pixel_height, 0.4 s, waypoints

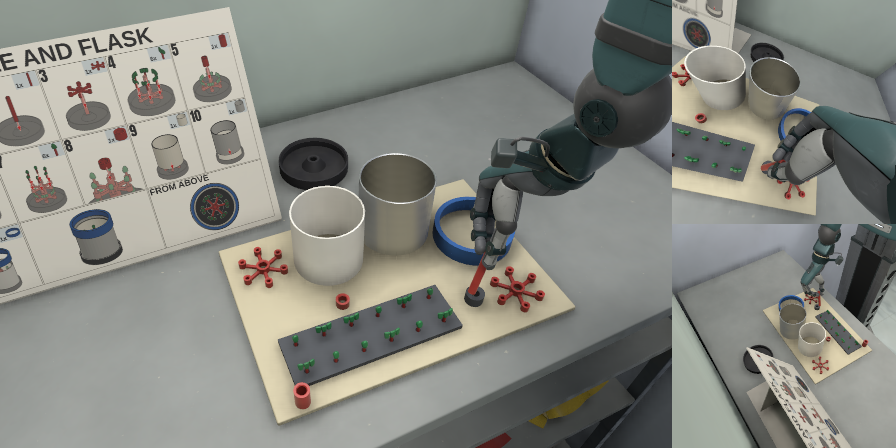R 171 479 428, -21 92 -34, -10 33 94, 3, tips 12 26 126, 20 42 117, 5 46 119. Base. Camera 573, 0 72 70, 100 1 0

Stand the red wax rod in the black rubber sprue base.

R479231109500502500497t500503500i500499499m500499499 B500500500
